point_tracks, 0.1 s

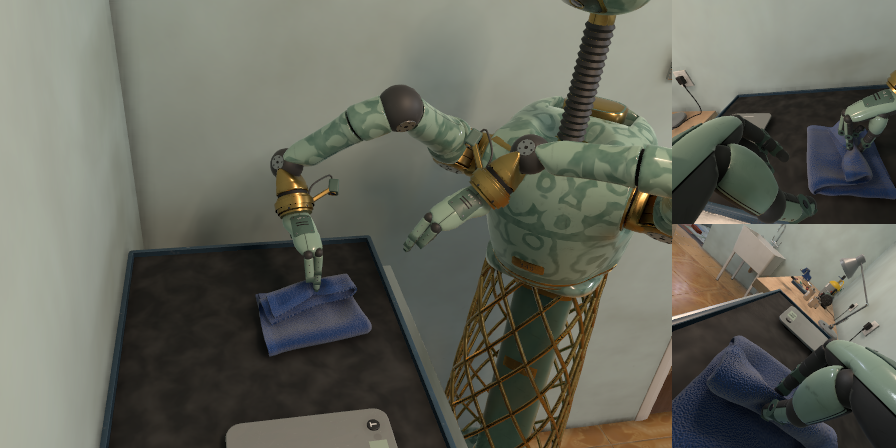R -35 96 1055, 9 91 41, 20 39 -90, 0, tips 12 29 106, 13 47 106, 5 37 62. L 126 23 962, -41 53 74, 67 -38 64, 27, tips 13 -12 105, 13 -66 105, 5 -37 62. Camera 708, 5 -84 -54
0: (306.1, 214.7, 1.006)
1: (312.9, 278.1, 1.064)
2: (315.0, 283.8, 1.046)
3: (0.012, 0.029, 0.106)
4: (0.013, 0.047, 0.106)
5: (0.005, 0.037, 0.062)
10: (463.6, 193.1, 0.873)
11: (427.8, 231.9, 0.977)
12: (409.6, 244.1, 0.947)
13: (0.013, -0.012, 0.105)
14: (0.013, -0.066, 0.105)
15: (0.005, -0.037, 0.062)

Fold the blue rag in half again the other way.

0: (307.9, 212.0, 0.994)
1: (314.8, 276.3, 1.052)
2: (316.9, 282.0, 1.034)
3: (0.014, 0.047, 0.099)
4: (0.016, 0.030, 0.100)
5: (0.005, 0.037, 0.060)
10: (463.8, 193.1, 0.873)
11: (427.9, 232.0, 0.977)
12: (409.8, 244.1, 0.947)
14: (0.012, -0.067, 0.105)
